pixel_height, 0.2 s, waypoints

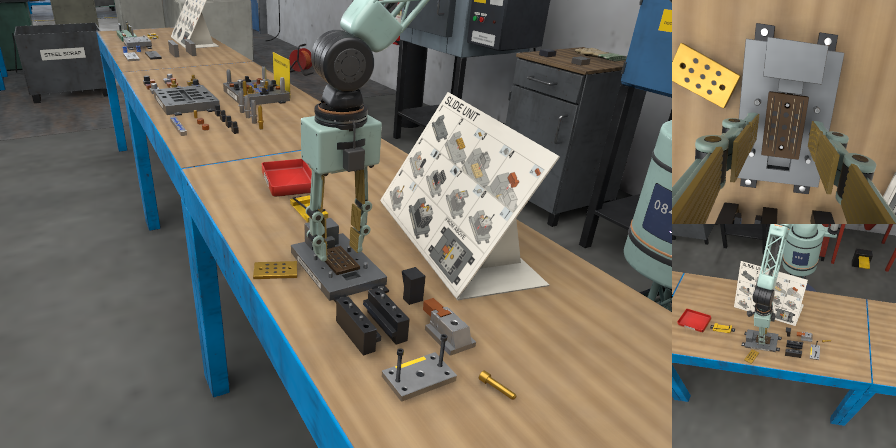R 13 515 892, 0 100 0, 90 0 44, 62. Camera 580, 1 47 88, 100 -1 0

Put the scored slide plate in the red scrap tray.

R338249047500500500500
